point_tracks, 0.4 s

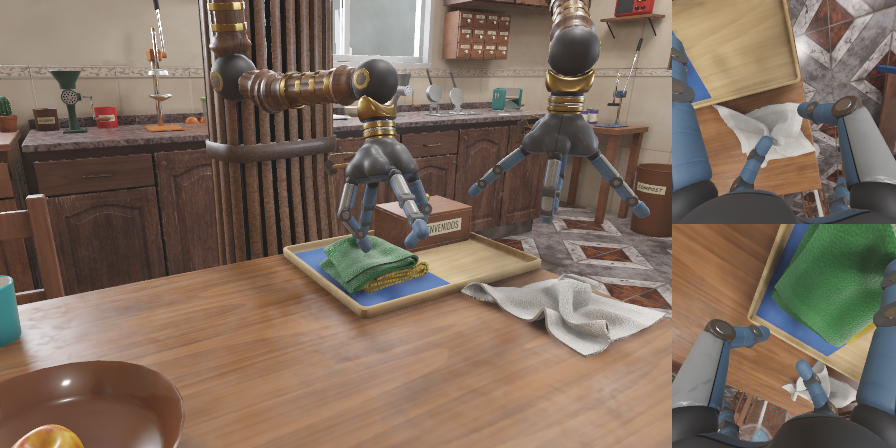R 93 29 829, 8 100 1, 97 -8 24, 62, tips 0 -41 179, 146 0 158, 0 41 179, -146 0 158. L 409 -29 888, 0 95 30, 50 -26 82, 60, tips 0 40 179, 146 0 158, 0 -40 179, -146 0 157. Base. Camera 389, 0 -95 -30
0: (381.7, 172.4, 0.827)
1: (365.4, 241.6, 0.818)
2: (408.6, 237.4, 0.839)
3: (0.000, -0.041, 0.179)
4: (0.146, 0.000, 0.158)
5: (0.000, 0.041, 0.179)
6: (-0.146, 0.000, 0.158)
10: (558.5, 144.9, 0.852)
11: (551.6, 203.2, 0.921)
12: (546.5, 213.0, 0.855)
13: (0.000, 0.040, 0.179)
14: (0.146, 0.000, 0.158)
15: (0.000, -0.040, 0.179)
16: (-0.146, 0.000, 0.157)
base: (0.000, 0.000, 0.000)

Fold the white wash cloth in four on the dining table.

0: (376.6, 180.6, 0.833)
1: (360.5, 249.5, 0.823)
2: (403.6, 245.0, 0.843)
10: (564.9, 162.0, 0.843)
11: (559.9, 220.1, 0.910)
12: (550.4, 230.3, 0.848)
14: (0.146, 0.000, 0.157)
15: (0.000, -0.039, 0.179)
16: (-0.146, 0.000, 0.158)
